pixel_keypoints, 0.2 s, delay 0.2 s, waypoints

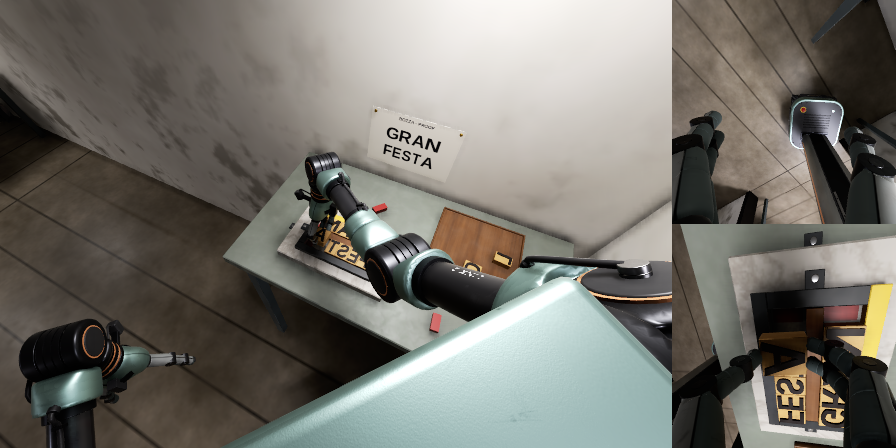R -47 27 866, -7 68 73, 45 -63 63, 45, tips 0 -31 145, 12 31 146, -12 31 146. L -382 314 604, 0 58 81, 91 -33 24, 126, tips 0 75 145, 12 -74 147, -12 -74 147. Base. Camera 1676, 0 -58 -81

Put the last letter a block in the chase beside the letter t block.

R483469503477521508486505498t500512497i500490498m500490498 L281708499352702500277749499 B500500500
